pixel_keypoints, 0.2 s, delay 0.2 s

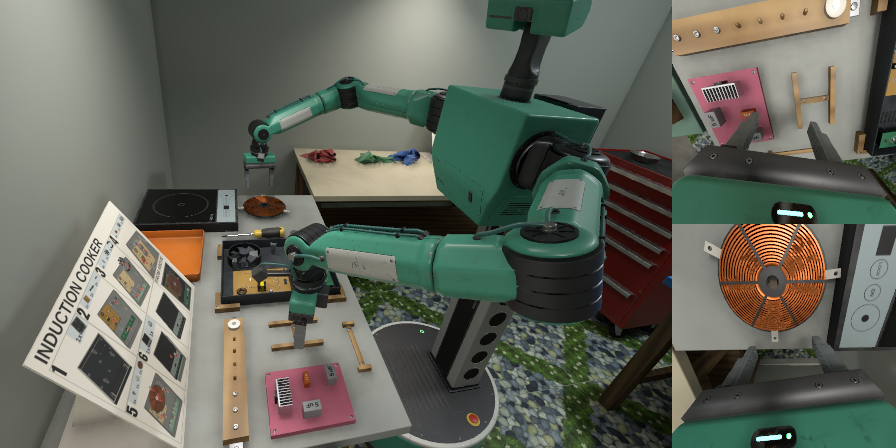R -301 -157 1373, -12 86 50, -91 11 -41, 80. L -71 218 740, -12 85 51, 8 -50 86, 72. Base. Camera 661, 12 -86 -50

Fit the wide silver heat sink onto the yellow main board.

R423395500 L456640379451679393454742383 B500500500
